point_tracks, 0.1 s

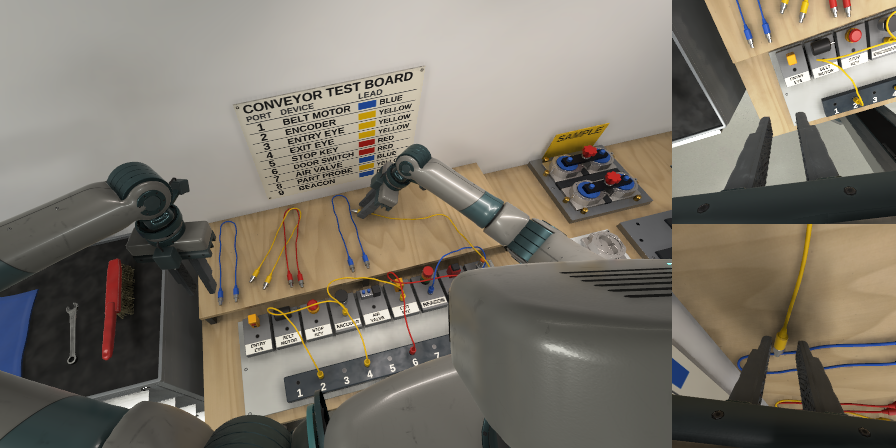R 83 -45 1094, -42 42 80, -18 83 -53, 30. L -270 126 719, 7 67 74, 100 -8 -2, 30. Base. Camera 1861, -6 -54 -84
0: (382.9, 188.7, 0.998)
1: (363.2, 201.7, 1.107)
2: (361.0, 215.0, 1.081)
10: (176.6, 248.6, 0.630)
11: (212.7, 284.6, 0.718)
12: (188.3, 286.6, 0.719)
base: (0.000, 0.000, 0.000)

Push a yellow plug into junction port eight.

0: (380.7, 190.8, 1.009)
1: (361.6, 202.3, 1.120)
2: (358.6, 215.5, 1.094)
10: (176.8, 248.4, 0.631)
11: (212.8, 284.5, 0.718)
12: (188.4, 286.5, 0.720)
